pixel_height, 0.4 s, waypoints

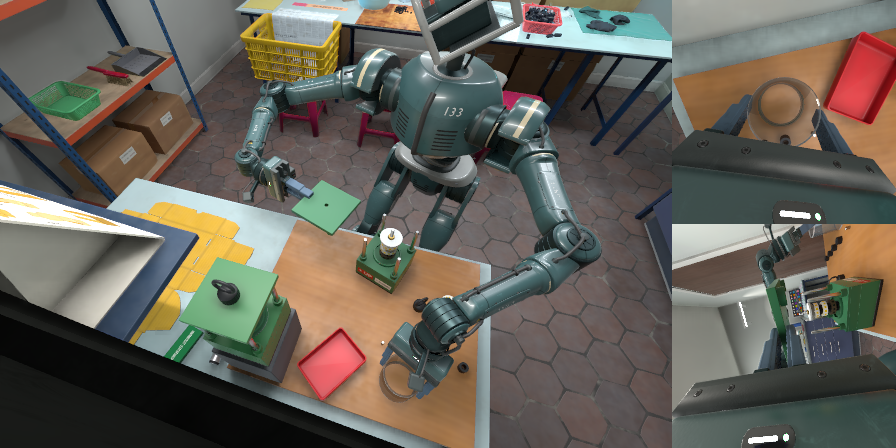R -75 567 496, 81 1 -58, -1 100 0, 9. L 136 716 117, -22 94 -26, -74 1 67, 84. Base. Camera 816, -1 81 59, 100 1 0

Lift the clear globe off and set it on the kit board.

R307195248500500500491 L401374096500500499522 B500500500
